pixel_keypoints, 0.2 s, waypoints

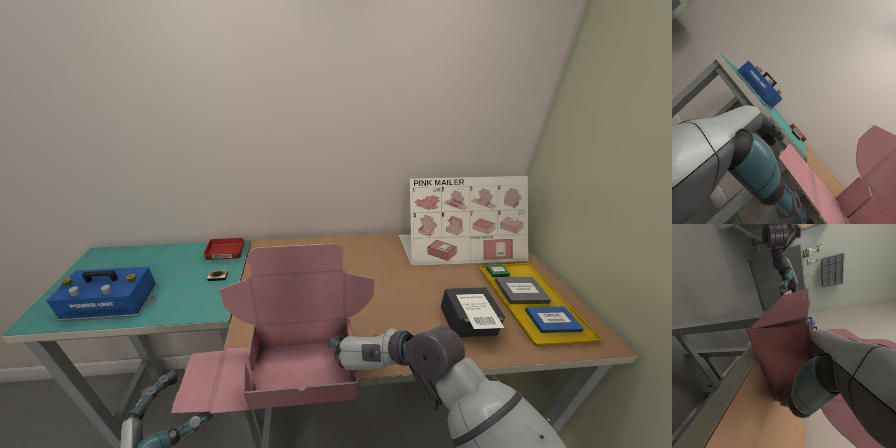R 35 303 752, -17 20 97, -98 1 -17, 3, tips 16 48 151, 30 71 154, 5 72 153. L -341 393 685, 57 -38 73, 80 43 -41, 111, tips 21 8 153, 30 -123 155, 6 -124 154. Base. Head 9 32. Camera 687, 0 -85 -53

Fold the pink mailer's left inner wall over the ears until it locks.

R525707519516686516510687518t508523491i499485494m501493497 L297813519368773520338721515t501495500i500505500m500505500 B500500500
